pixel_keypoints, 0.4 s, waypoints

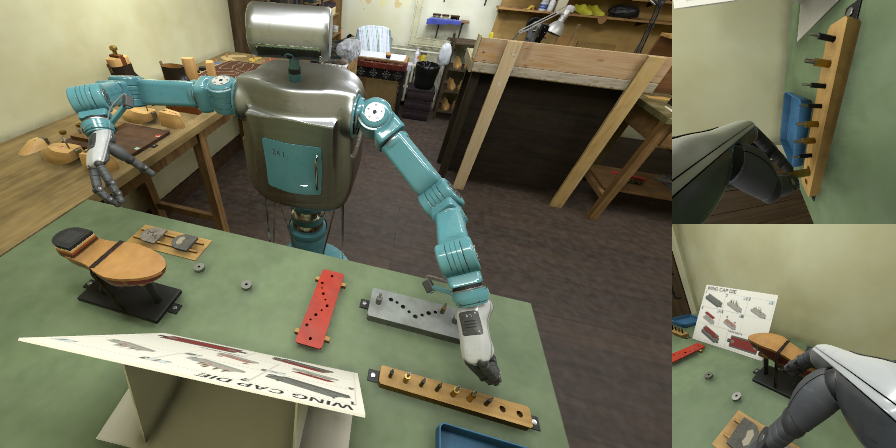R -481 -93 718, 52 70 49, -17 65 -74, 96, tips 15 -12 123, 21 106 124, 4 106 125. L 289 276 549, 56 78 28, 36 -53 77, 0, tips 15 -35 124, 16 -55 125, 7 -44 65. Base. Camera 1478, 6 -75 -66

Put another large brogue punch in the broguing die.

R254379500t500500500i500500500 L592602597620652604621665606t501492497i501508497m500499497 B500500500
